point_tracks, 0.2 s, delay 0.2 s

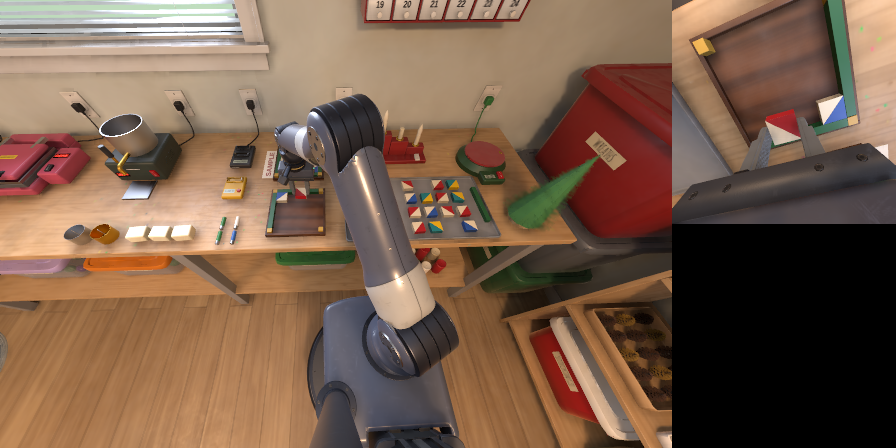R -127 -121 811, 0 54 84, -100 -1 1, 39. Base. Camera 687, 0 -54 -84
0: (294.7, 164.4, 0.709)
1: (307.9, 189.6, 0.810)
2: (291.7, 189.5, 0.811)
base: (0.000, 0.000, 0.000)

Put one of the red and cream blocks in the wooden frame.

0: (284.3, 165.7, 0.725)
1: (298.0, 190.0, 0.827)
2: (282.8, 190.4, 0.825)
